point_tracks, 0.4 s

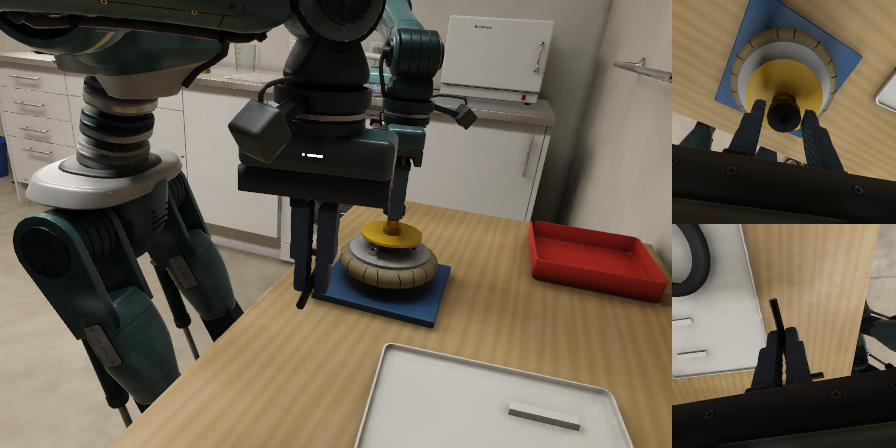R -19 42 389, -7 92 38, -98 -13 14, 6. L 87 -29 694, -7 92 38, -8 37 -92, 38. Base. Camera 371, 6 -92 -38
0: (320.0, 128.6, 0.343)
1: (327.0, 276.2, 0.387)
2: (296.6, 271.7, 0.391)
10: (404.7, 121.5, 0.648)
11: (395.0, 210.4, 0.667)
12: (393.7, 197.2, 0.721)
base: (0.000, 0.000, 0.000)

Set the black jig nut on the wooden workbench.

0: (319.9, 128.5, 0.343)
1: (323.6, 275.7, 0.388)
2: (299.7, 272.1, 0.390)
10: (404.5, 122.1, 0.649)
11: (390.8, 205.6, 0.687)
12: (397.0, 202.2, 0.702)
